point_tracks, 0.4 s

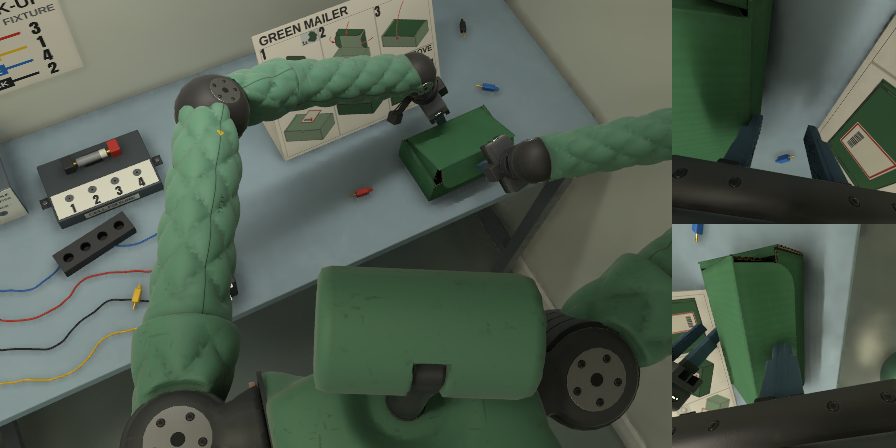R 319 -123 1604, -27 -2 96, 52 84 17, 0. L 225 -255 1698, 32 23 92, -46 -81 36, 48. Base. Camera 2319, 6 -44 -90
0: (511.4, 162.3, 1.489)
1: (481.1, 161.6, 1.603)
2: (485.6, 169.5, 1.606)
10: (422.7, 90.4, 1.587)
11: (426.2, 99.7, 1.710)
12: (441.5, 122.4, 1.685)
base: (0.000, 0.000, 0.000)

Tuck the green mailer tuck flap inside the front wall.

0: (510.8, 153.0, 1.478)
1: (480.2, 152.6, 1.591)
2: (484.8, 160.6, 1.594)
10: (423.6, 91.3, 1.587)
11: (427.2, 100.6, 1.710)
12: (442.8, 123.8, 1.684)
